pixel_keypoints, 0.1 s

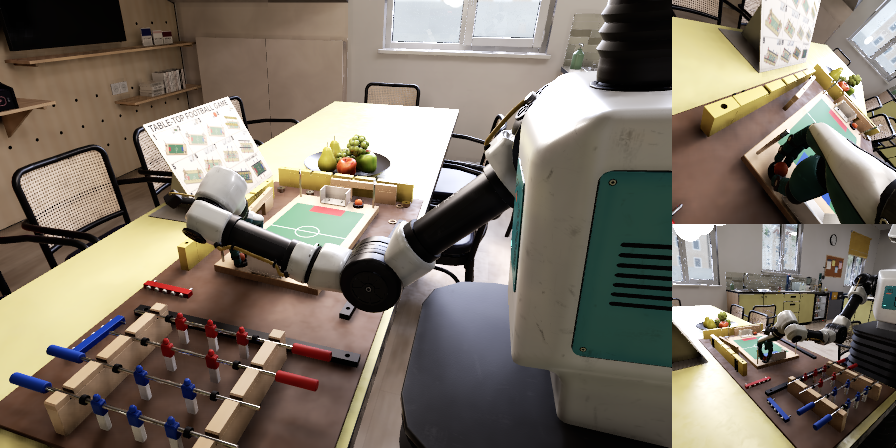R -211 69 952, 0 90 44, 5 -44 89, 16, tips 15 31 125, 24 61 125, 6 62 125, -10 43 56, -22 42 51. Base. Camera 1286, 0 -90 -45

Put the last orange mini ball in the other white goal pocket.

R397471500401553497405538503t500497500i500503500m500504500r500500500l500500500 B500500500
